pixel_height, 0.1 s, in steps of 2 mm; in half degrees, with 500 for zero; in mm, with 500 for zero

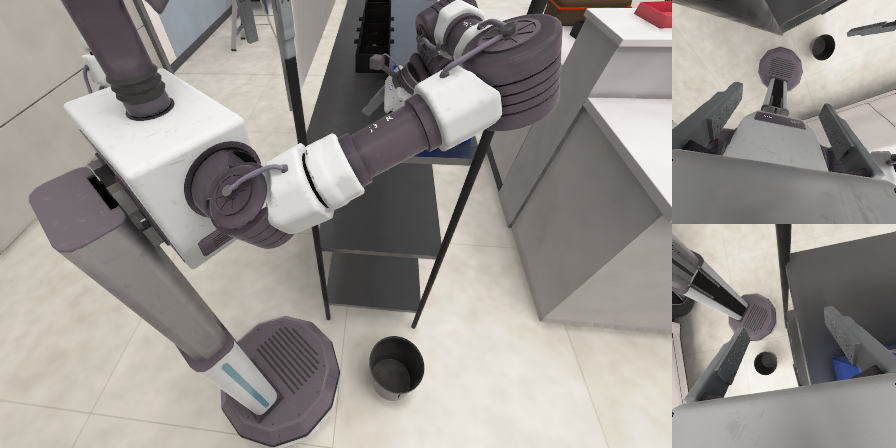R 58 433 674, -58 79 17, 11 -13 99, 101. L -134 223 634, 0 100 0, 71 0 -70, 104. Camera 1718, -3 77 64, 100 4 0

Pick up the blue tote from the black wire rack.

R382116646496501489462 L269041747500500500500
